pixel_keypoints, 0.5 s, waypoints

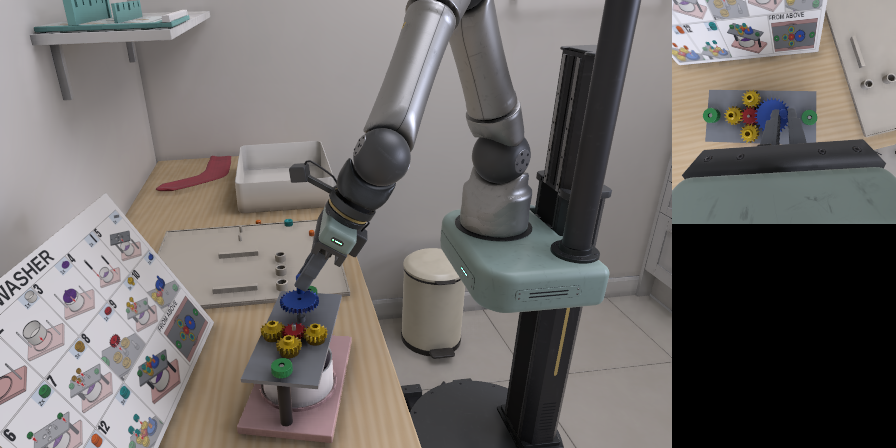R -48 83 786, -49 78 39, 5 -42 90, 11. Base. Camera 1372, -3 -91 -42

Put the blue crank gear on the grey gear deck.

R507500507468595513469585500 B500500500
